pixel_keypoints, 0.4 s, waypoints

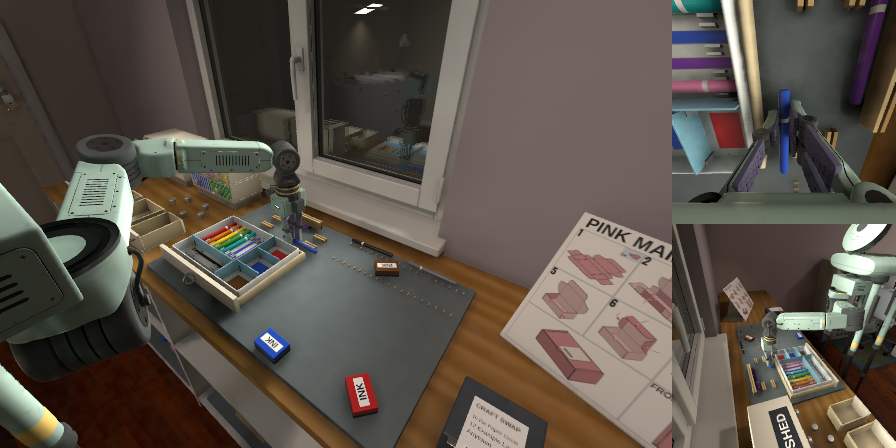R -130 37 908, 0 84 54, 62 -42 66, 13. Base. Camera 563, 0 -84 -54

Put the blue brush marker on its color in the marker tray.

R445440467445499473452495465 B500500500
